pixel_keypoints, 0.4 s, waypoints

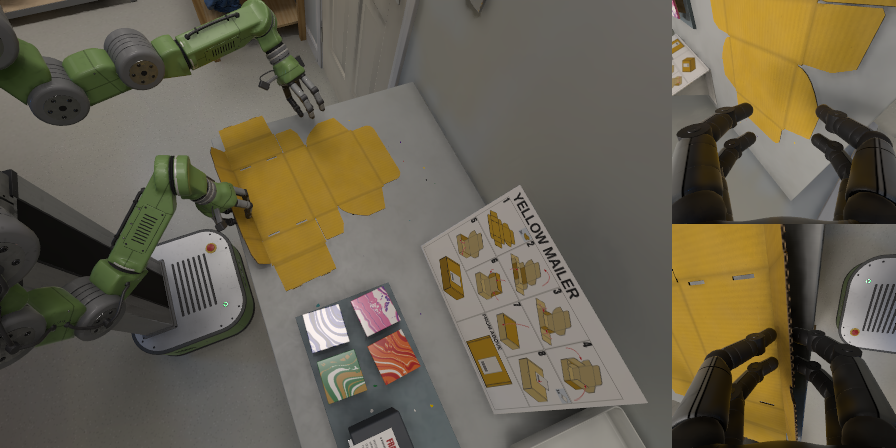R -253 -32 919, 26 25 93, -89 44 13, 13, tips 18 -15 147, 18 14 146, -18 14 147, -18 -15 147. L -74 -328 994, 48 72 50, -44 -30 85, 66, tips 19 41 147, 18 -41 147, -18 -41 147, -18 41 147. Base. Camera 885, 3 -37 -93

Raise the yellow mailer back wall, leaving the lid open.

R378459499410476499398486500i500500500m500500500r500500500 L453271502470329501482328502t500501500i500500500m500500500r500500500 B500500500
